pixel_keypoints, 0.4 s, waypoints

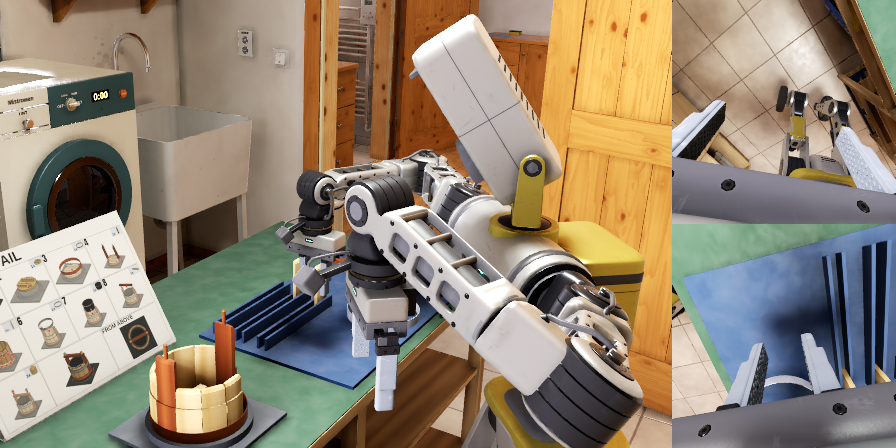R -42 126 1607, -2 94 34, -86 -20 48, 35. L 43 175 944, -2 94 34, -19 -34 92, 110. Base. Camera 1638, 2 -94 -34

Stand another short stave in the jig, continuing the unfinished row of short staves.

R468471585478553584457545583 L539580501523679500548763500 B500500500
